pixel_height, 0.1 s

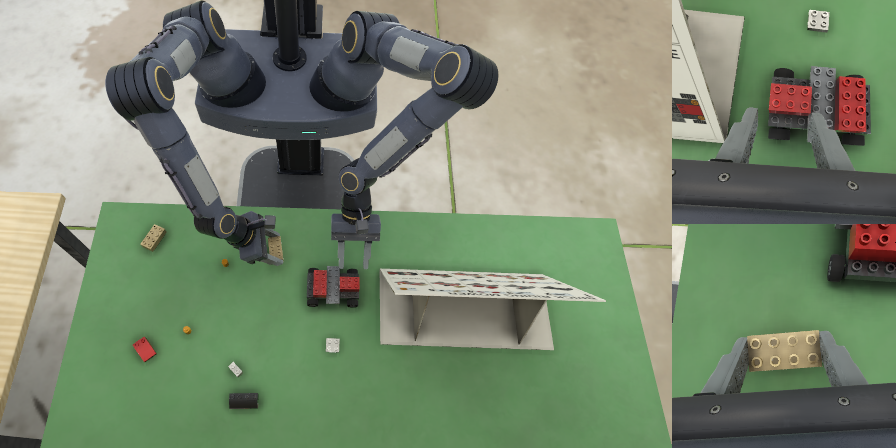R -116 1162 493, 50 86 9, 16 1 -99, 63. L 75 1121 441, -1 81 -59, -100 0 1, 47. Base. Camera 1214, 3 90 44, 100 -3 0

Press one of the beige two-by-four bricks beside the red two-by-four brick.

R285255076500508500490 L352274091500500500460 B500500500
